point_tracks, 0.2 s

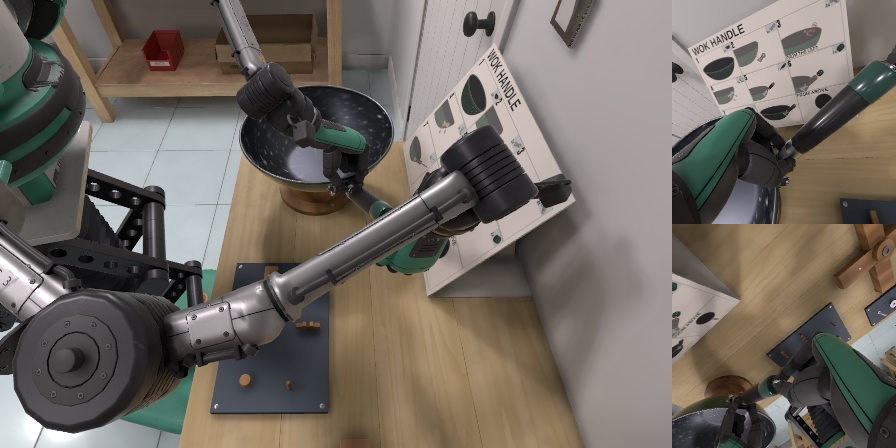R 77 -1 539, -28 -31 91, -7 95 30, 0, tips 13 41 124, 17 48 125, 6 45 63, -10 43 56, -22 42 51. L 24 -61 687, 11 75 65, -92 33 -23, 0, tips 16 -38 123, 16 -54 125, 6 -45 63, -10 -44 55, -22 -42 50. Base. Camera 646, -1 -62 -78
0: (437.2, 255.9, 0.430)
1: (392.7, 215.2, 0.536)
2: (391.0, 229.2, 0.542)
3: (0.013, 0.041, 0.124)
4: (0.017, 0.048, 0.125)
5: (0.006, 0.045, 0.063)
6: (-0.010, 0.043, 0.056)
7: (-0.022, 0.042, 0.051)
10: (342.3, 124.3, 0.609)
11: (343.6, 189.4, 0.685)
12: (354.0, 185.9, 0.689)
13: (0.016, -0.038, 0.123)
14: (0.016, -0.054, 0.125)
15: (0.006, -0.045, 0.063)
16: (-0.010, -0.044, 0.055)
17: (-0.022, -0.042, 0.050)
base: (0.000, 0.000, 0.000)

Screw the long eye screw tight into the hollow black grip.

0: (437.7, 255.2, 0.430)
1: (393.6, 215.1, 0.537)
2: (390.7, 229.2, 0.543)
3: (0.017, 0.051, 0.120)
4: (0.018, 0.041, 0.122)
6: (-0.010, 0.044, 0.055)
7: (-0.021, 0.042, 0.051)
10: (343.0, 124.7, 0.610)
11: (343.7, 189.8, 0.685)
12: (354.1, 186.4, 0.690)
13: (0.020, -0.070, 0.106)
14: (0.023, -0.023, 0.107)
17: (-0.021, -0.042, 0.051)
